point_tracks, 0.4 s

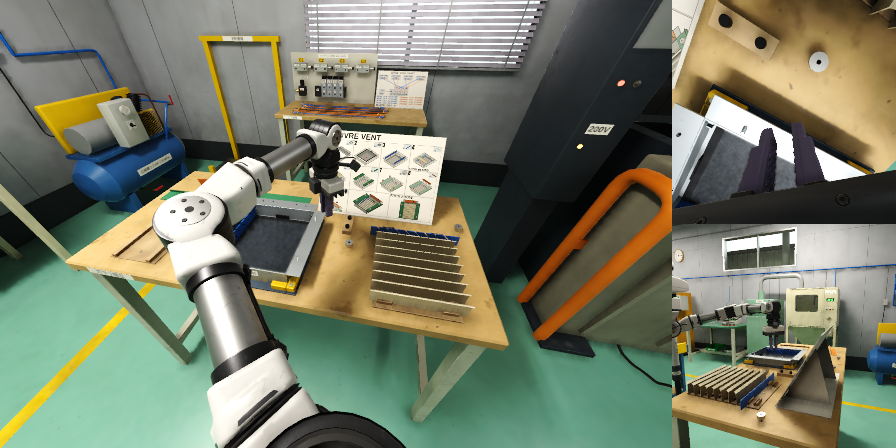R -28 -41 720, -1 77 64, 53 54 -65, 16. Base. Head 0 39. Camera 551, 0 -78 -63
0: (324.9, 173.0, 0.644)
1: (322.7, 206.2, 0.732)
2: (328.8, 212.4, 0.708)
base: (0.000, 0.000, 0.000)
head: (-0.001, 0.681)

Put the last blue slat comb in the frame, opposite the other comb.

0: (371.0, 173.5, 0.643)
1: (365.1, 206.2, 0.734)
2: (369.0, 213.3, 0.706)
